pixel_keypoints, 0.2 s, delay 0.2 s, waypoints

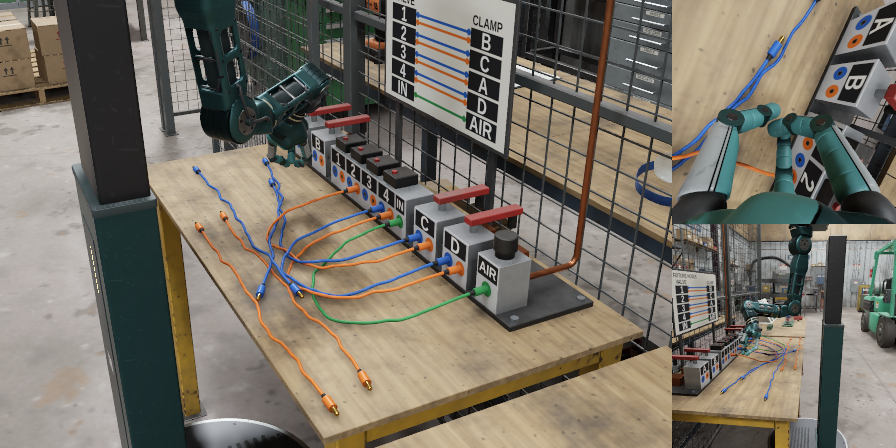R -104 -153 1876, 4 53 85, 88 -42 22, 10, tips 0 -14 152, -10 -6 133, -12 7 152. Base. Camera 1605, -2 -90 -44

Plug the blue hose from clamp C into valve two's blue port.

R446366518437418514449407519t500500500i501501501m499500500 B500500500
